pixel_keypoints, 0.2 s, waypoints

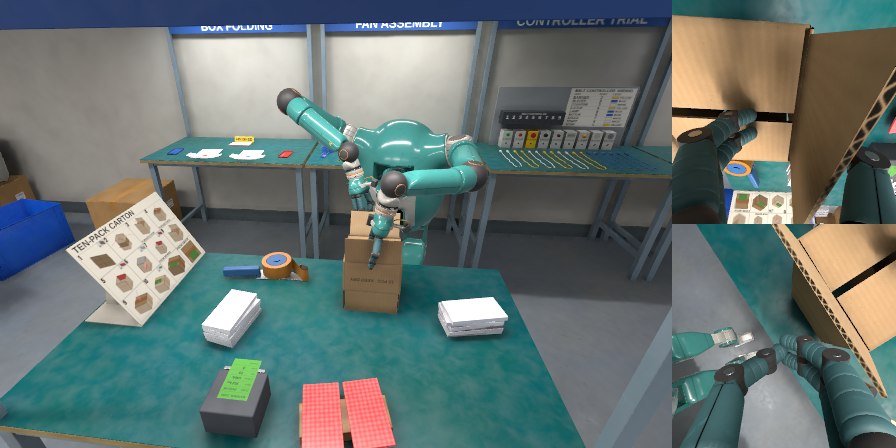R 113 -25 1239, 31 92 23, -61 37 -70, 0, tips 0 -5 144, 12 4 146, -12 4 146. L 106 97 1034, -19 86 48, -12 46 -88, 59, tips 0 38 145, 12 -38 147, -12 -38 147. Base. Camera 765, -1 -89 -46

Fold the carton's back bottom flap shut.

R521436479532484479529488479t500501500i500500500m500499500 L545496501534559505535539498i500499500m500501500 B500500500
